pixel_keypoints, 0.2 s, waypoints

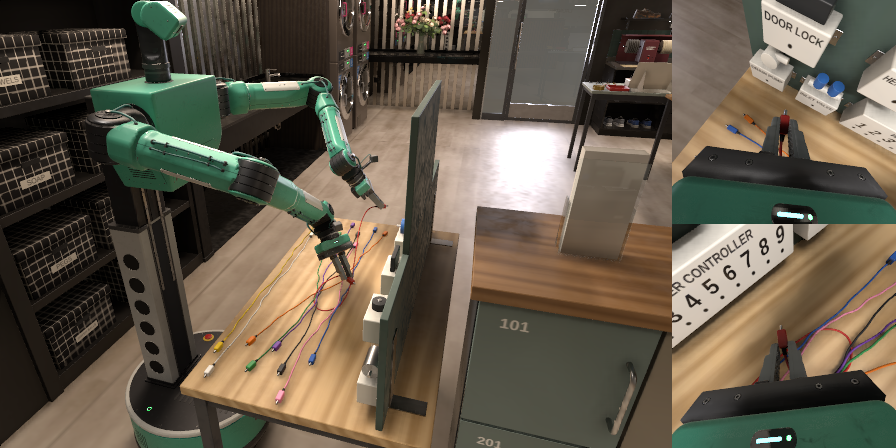R 32 159 1389, 40 91 -11, -78 27 -56, 13. L 159 -71 1606, 66 66 37, 6 44 -89, 13. Base. Camera 1649, -1 -89 -45

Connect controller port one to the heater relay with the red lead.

R509508539530552549527557552 L521420509542458504541455497 B500500500
